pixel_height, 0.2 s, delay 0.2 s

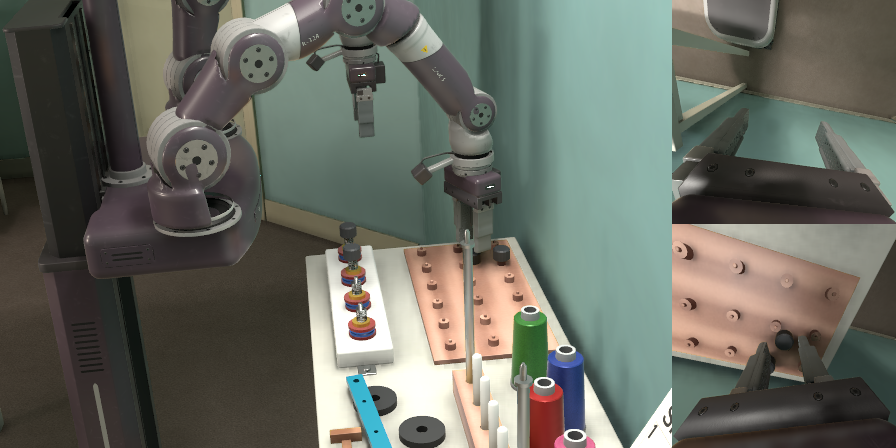R 172 743 1569, 0 100 0, -48 0 88, 40. L 6 655 1944, 0 100 0, -8 0 100, 94. Base. Camera 776, -3 41 91, 100 7 0

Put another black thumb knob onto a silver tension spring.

R472252006500500500500 L363121121500500500500 B500500500
